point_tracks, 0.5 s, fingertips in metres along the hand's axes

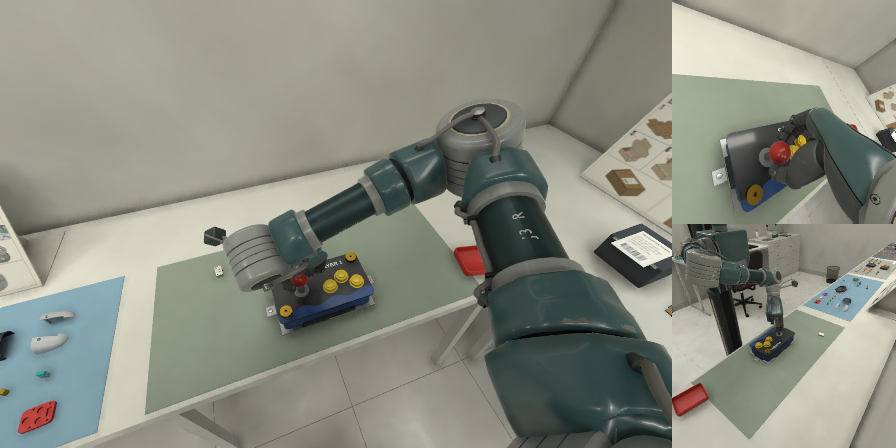R -76 110 597, -1 70 72, 44 -64 63, 39, tips 15 20 124, 24 74 126, 6 73 125, -10 41 61, -22 40 55. Base. Head -20 46. Camera 606, 0 -70 -72
0: (292.9, 237.8, 0.511)
1: (290.8, 287.2, 0.578)
2: (305.7, 265.8, 0.615)
3 thumb: (0.015, 0.020, 0.124)
4 index: (0.024, 0.074, 0.126)
5 middle: (0.006, 0.073, 0.125)
6 ring: (-0.010, 0.041, 0.061)
7 little: (-0.022, 0.040, 0.055)
base: (0.000, 0.000, 0.000)
head: (-0.351, 0.799)

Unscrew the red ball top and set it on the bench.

0: (292.2, 237.8, 0.510)
1: (284.3, 275.0, 0.598)
2: (312.4, 277.2, 0.594)
5 middle: (0.007, 0.073, 0.125)
6 ring: (-0.010, 0.041, 0.066)
7 little: (-0.021, 0.039, 0.060)
